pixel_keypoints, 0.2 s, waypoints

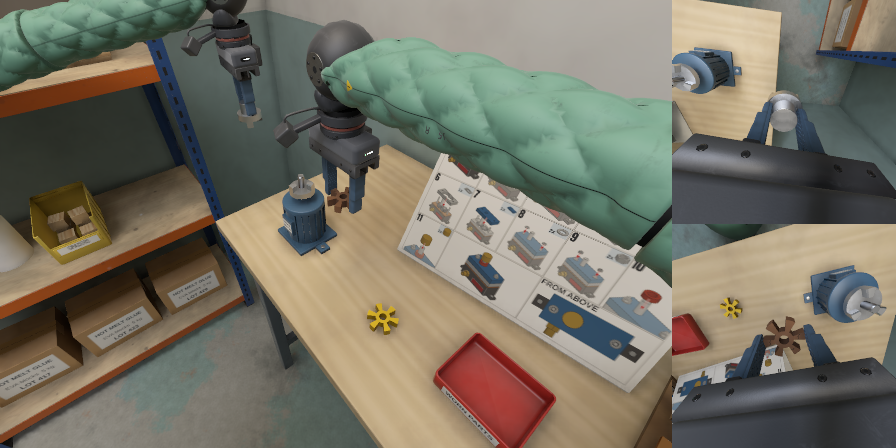R 12 -48 537, 2 73 69, -62 -53 58, 54. L -193 -257 695, 2 73 68, -51 -58 63, 33. Camera 520, -2 -73 -68

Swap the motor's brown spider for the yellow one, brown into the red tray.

R531388453542504461515471458 L398231500409319485412325515
